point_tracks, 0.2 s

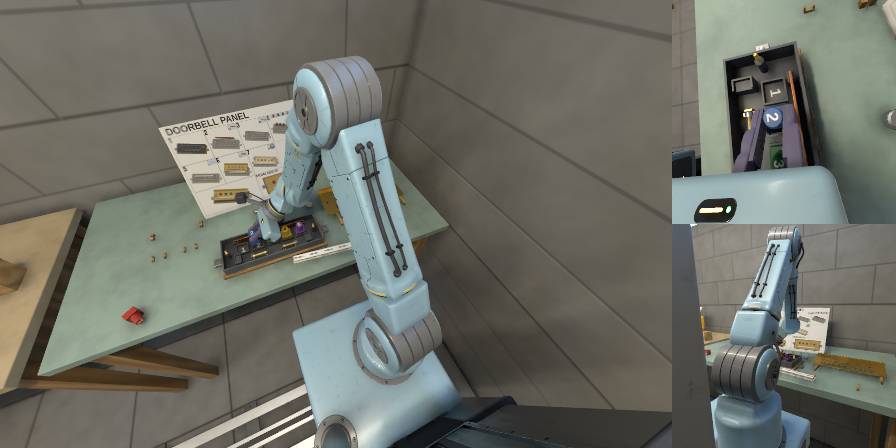R -249 22 671, -72 60 34, -36 -75 56, 19. Base. Camera 615, 0 -61 -79
0: (277.2, 205.1, 0.630)
1: (252.9, 235.5, 0.660)
2: (250.9, 225.5, 0.682)
base: (0.000, 0.000, 0.000)

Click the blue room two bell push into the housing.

0: (277.5, 205.8, 0.632)
1: (253.0, 235.0, 0.664)
2: (251.4, 227.3, 0.681)
